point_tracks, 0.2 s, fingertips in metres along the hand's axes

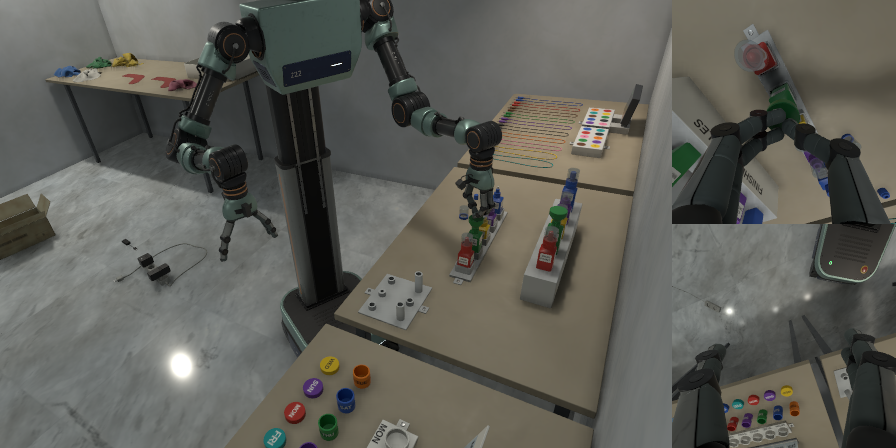R -230 50 1194, 10 83 55, 76 -42 50, 126, tips 0 -75 146, 12 74 147, -12 74 147. L 409 -35 1322, 9 83 54, -46 -45 77, 0, tips 0 6 141, 12 -6 144, -12 -7 144. Base. Camera 897, -9 -83 -55
0: (237.8, 202.9, 1.129)
1: (223.0, 254.6, 1.158)
2: (270.5, 230.2, 1.231)
3 thumb: (0.000, -0.075, 0.146)
4 index: (0.012, 0.074, 0.147)
5 middle: (-0.012, 0.074, 0.147)
10: (478.9, 174.3, 1.257)
11: (473.2, 209.6, 1.330)
12: (478.0, 212.6, 1.315)
13 thumb: (0.000, 0.006, 0.141)
14 index: (0.012, -0.006, 0.144)
15 middle: (-0.012, -0.007, 0.144)
base: (0.000, 0.000, 0.000)

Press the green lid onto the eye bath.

0: (237.9, 203.0, 1.129)
1: (223.0, 254.6, 1.157)
2: (270.6, 230.3, 1.231)
10: (478.9, 174.4, 1.257)
11: (472.3, 209.2, 1.333)
12: (478.9, 213.3, 1.312)
13 thumb: (0.000, 0.014, 0.146)
14 index: (0.012, -0.013, 0.147)
15 middle: (-0.012, -0.013, 0.147)
